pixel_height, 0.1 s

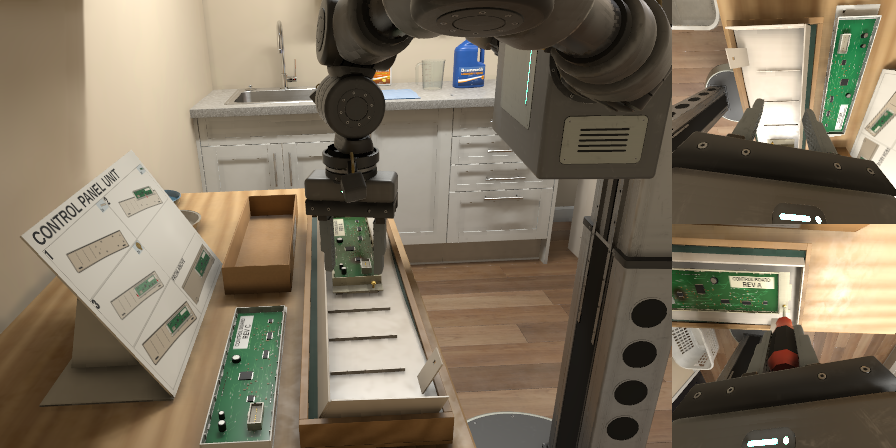R 37 311 1164, 1 100 0, -29 1 96, 28. L 14 316 626, 1 100 -1, -98 1 22, 55. Base. Camera 516, -1 38 92, 100 3 0

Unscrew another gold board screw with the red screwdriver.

R356153201499440500472 L352261200 B500500500
